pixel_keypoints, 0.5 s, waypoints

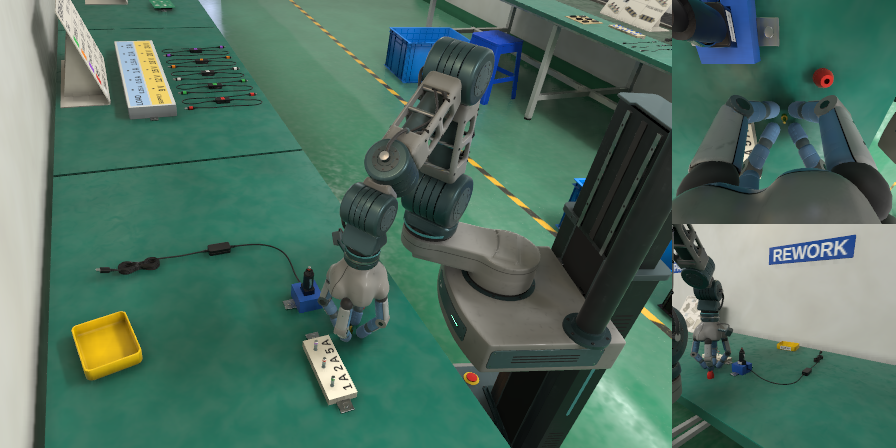R 27 188 986, -9 81 58, 92 30 -27, 24, tips 0 -22 158, 21 0 158, 0 21 157, -22 0 158. Base. Camera 1543, 9 -81 -58

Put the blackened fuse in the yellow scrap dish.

R521518454501590458527604456t500499500i500500500m500500501r500500500 B500500500
